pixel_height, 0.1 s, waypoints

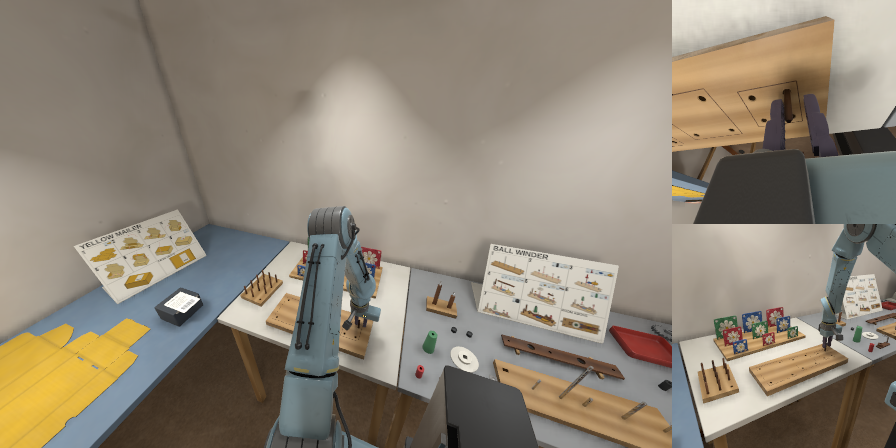R 86 759 567, 0 100 0, 94 0 -34, 21. Base. Camera 817, 0 50 87, 100 0 0

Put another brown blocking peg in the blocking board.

R357320060501500500502 B501500500
